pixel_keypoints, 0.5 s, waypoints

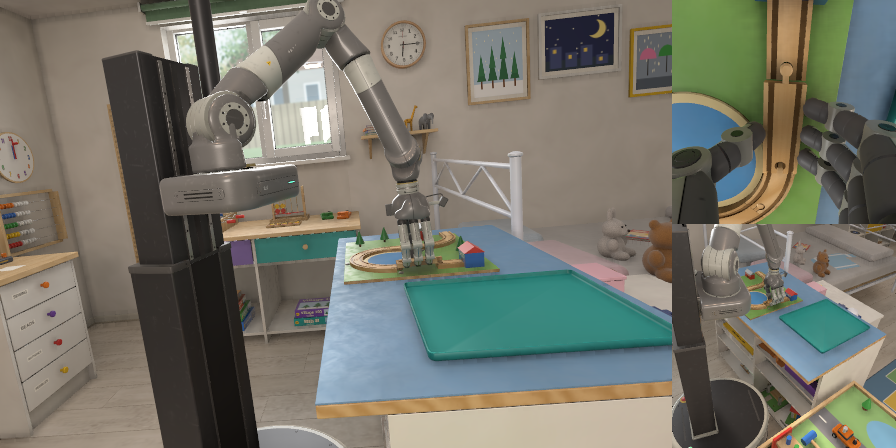R 218 86 1119, 15 97 17, -4 17 -98, 35, tips 0 -32 176, 30 27 178, 0 27 178, -30 27 178. Base. Camera 1121, -10 -98 -17

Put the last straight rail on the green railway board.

R572485501577546494579551507t500510497i500496498m500494499r500496498 B499500500
